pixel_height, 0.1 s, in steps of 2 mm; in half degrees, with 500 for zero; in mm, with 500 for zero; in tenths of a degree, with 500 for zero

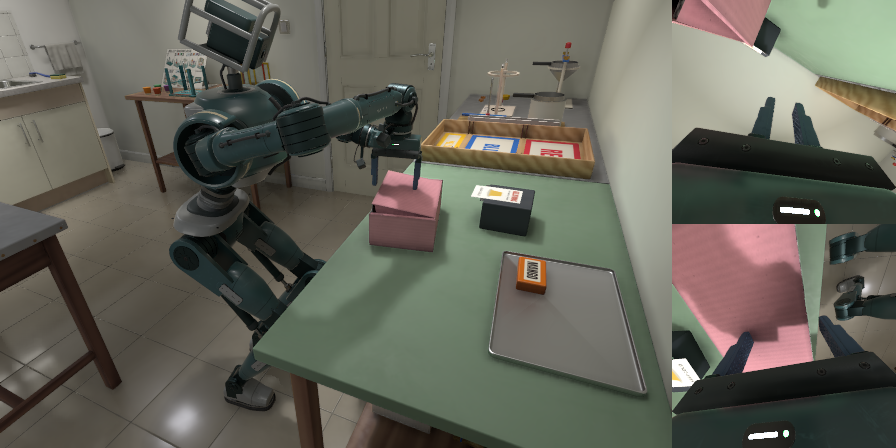R 131 403 936, -3 100 0, -95 -3 30, 92. L 205 374 1103, 92 22 -33, 27 28 92, 26. Base. Camera 1312, -2 48 88, 100 5 0

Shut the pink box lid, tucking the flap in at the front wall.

R393184450502500507499 L420147470488503512500 B500500500
